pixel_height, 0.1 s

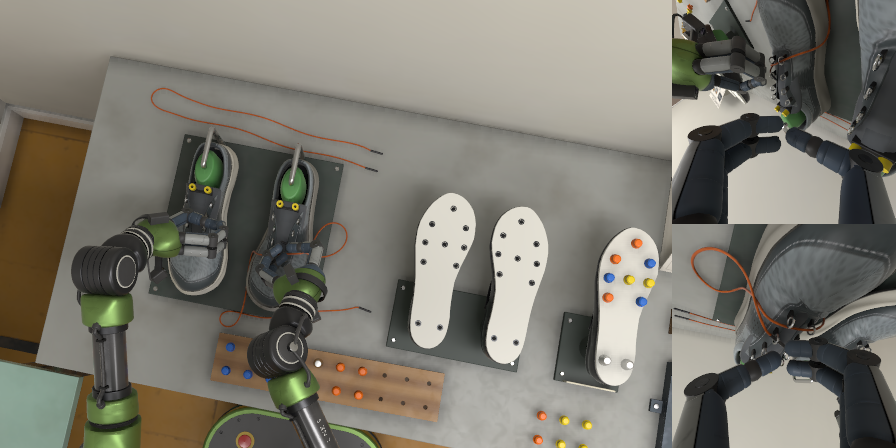R -112 1343 137, -29 69 66, -88 8 -47, 4, tips 0 -11 130, 12 10 130, -12 9 131. L -215 1287 166, 83 52 20, -53 62 58, 3, tips 0 10 129, 12 -9 131, -12 -10 130. Base. Camera 1452, -1 99 13, 100 1 0

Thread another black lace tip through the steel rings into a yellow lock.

R283243102493512502501t500500500i500500500m500500500 L222227165500500500499t500500500i500500500m500500500 B500500500
